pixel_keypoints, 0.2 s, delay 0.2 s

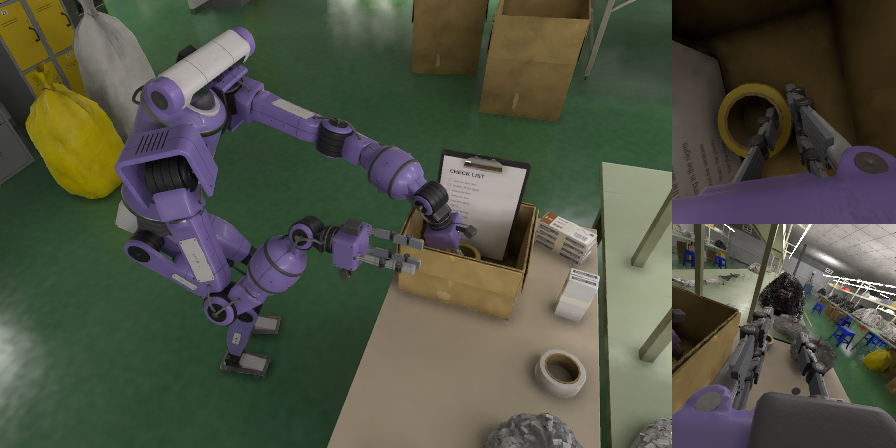R 158 78 955, 91 23 -33, -41 53 -75, 42. L 346 120 1249, 43 75 51, -40 66 -64, 20. Camera 1017, -7 -72 -69

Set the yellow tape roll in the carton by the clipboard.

R520532500 L608514499618573493623549504
